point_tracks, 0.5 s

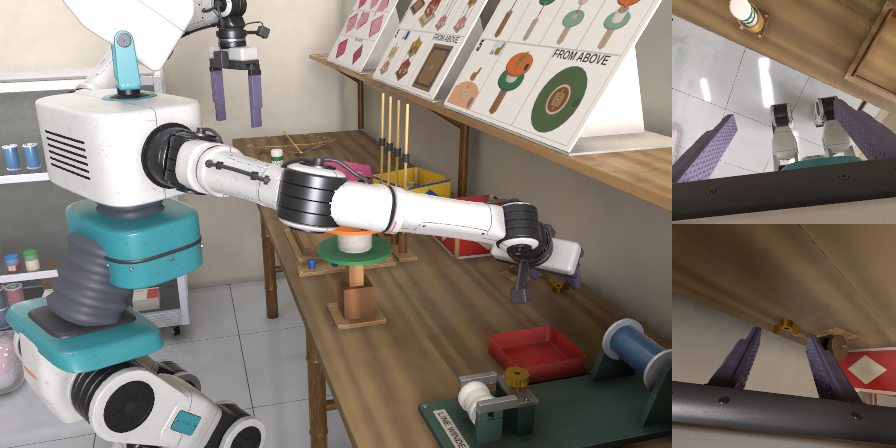R 386 93 1103, 49 34 80, -80 -18 57, 60. L -233 -251 1491, 2 94 34, 71 22 -67, 128. Base. Camera 514, -2 -94 -34
0: (538.3, 255.5, 1.007)
1: (577.3, 281.1, 1.080)
2: (531.9, 270.7, 1.126)
10: (233.2, 66.0, 1.451)
11: (256.7, 121.2, 1.442)
12: (218.8, 114.3, 1.541)
base: (0.000, 0.000, 0.000)

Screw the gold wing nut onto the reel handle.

0: (541.3, 261.5, 1.033)
1: (568.0, 283.6, 1.118)
2: (545.8, 278.3, 1.141)
10: (233.3, 66.1, 1.451)
11: (256.8, 121.3, 1.442)
12: (218.9, 114.4, 1.541)
